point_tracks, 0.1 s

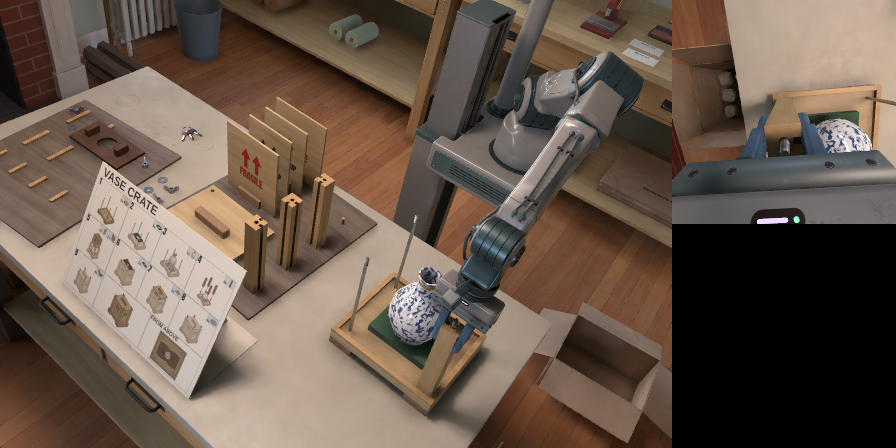R 203 207 1078, -25 79 56, -76 -52 39, 34. Base. Camera 1095, 13 -71 -70
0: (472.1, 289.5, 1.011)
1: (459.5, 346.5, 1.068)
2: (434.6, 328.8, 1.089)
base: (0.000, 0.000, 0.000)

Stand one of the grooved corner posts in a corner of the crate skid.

0: (472.3, 291.3, 1.012)
1: (457.5, 346.6, 1.071)
2: (437.2, 332.3, 1.088)
